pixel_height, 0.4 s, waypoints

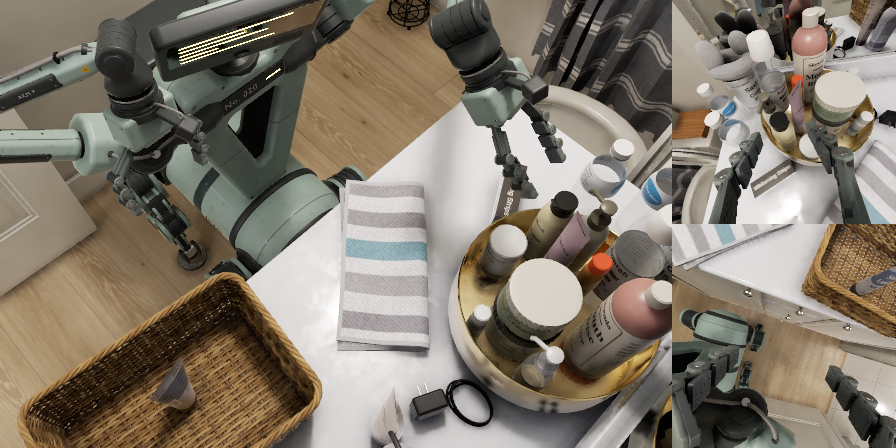R -243 845 502, 8 97 -22, -65 -11 -75, 116. L 296 782 494, 55 71 -44, -63 0 -78, 66. Camera 1016, 1 89 46, 100 -1 0

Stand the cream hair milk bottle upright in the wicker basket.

R169185171 L549174225501498500500
